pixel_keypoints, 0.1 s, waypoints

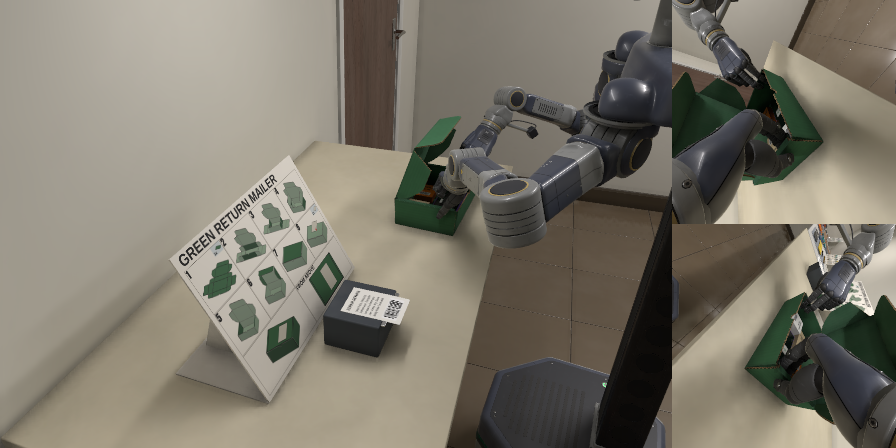R 366 -139 1540, -35 69 63, -44 47 -76, 4, tips 15 36 124, 24 54 126, 5 55 125, -10 41 57, -21 41 52. L 263 -29 1360, -36 69 63, -44 47 -76, 4, tips 16 -38 124, 24 -57 125, 7 -57 125, -10 -43 56, -22 -42 51. Base. Camera 742, -2 -86 -51

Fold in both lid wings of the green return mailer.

R644374504623423502621426506t503527488i496483493m501489494r501499500l500501499 L620426505596482507597477503t503474488i497515494m498513493r500499500l500500500 B500500500
